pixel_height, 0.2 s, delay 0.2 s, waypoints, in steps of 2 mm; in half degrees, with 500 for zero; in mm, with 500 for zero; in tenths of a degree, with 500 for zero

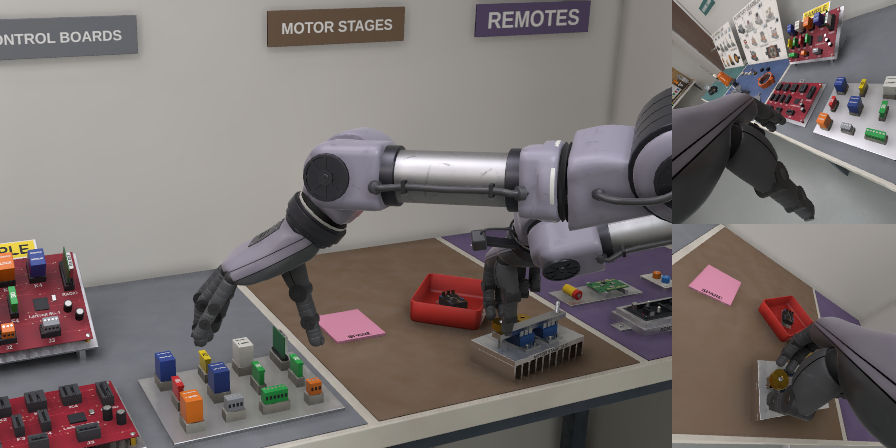R 237 542 1230, 1 100 0, -12 1 99, 35, tips 15 22 124, 23 72 125, 5 72 125, -11 40 66, -27 38 60. L -72 448 970, 0 100 0, 99 0 -17, 96, tips 15 12 123, 26 -105 124, 5 -106 125, -16 -106 122, -40 -102 103. Base. Camera 1483, 1 32 95, 100 -2 0

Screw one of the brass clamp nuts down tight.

R502316471500393501501t499500500i500500500m500500500r500500500l500500500 L261330518500500500500 B500500500
